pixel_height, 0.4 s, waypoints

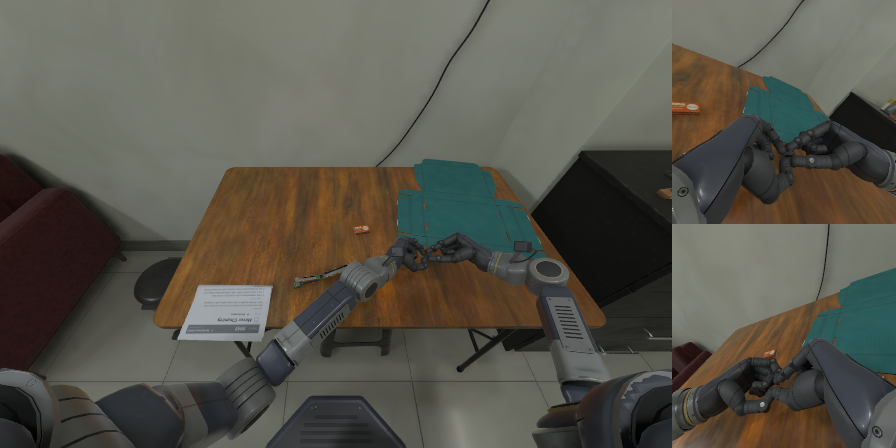R 256 541 378, -91 42 1, 1 0 100, 1, tips 15 33 125, 16 55 127, 6 44 68, -10 41 61, -22 40 55. L 246 558 376, 91 42 -1, -1 0 -100, 0, tips 17 -35 106, 19 -56 107, 6 -43 68, -10 -41 60, -21 -40 55. Base. Head 0 48. Camera 640, 0 74 67, 100 0 0

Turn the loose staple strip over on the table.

R430253099500500499499t501509498i501493498m500500500r500500500l500500500 L426256083500500501506t500505501i499495500m500500500r500500500l500500500 B500499500 E499500
